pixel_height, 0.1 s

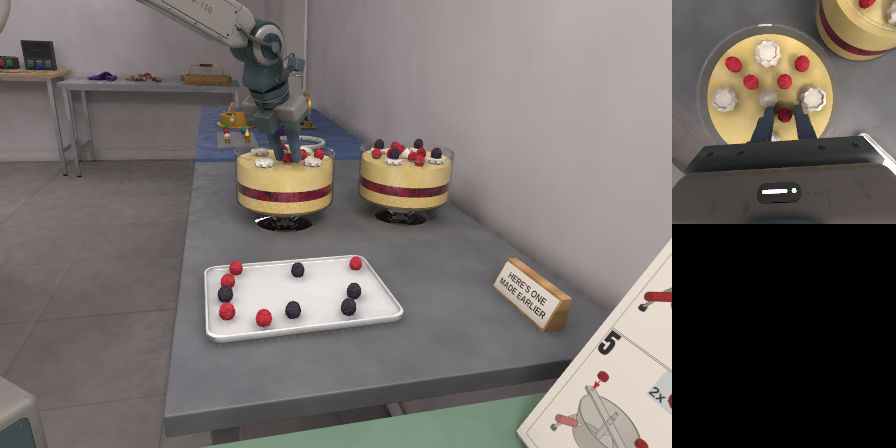R -84 209 892, 19 90 38, 89 0 -45, 29. Base. Camera 360, 2 37 93, 100 -4 0

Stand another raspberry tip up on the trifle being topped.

R287144169500500500500 B500500500
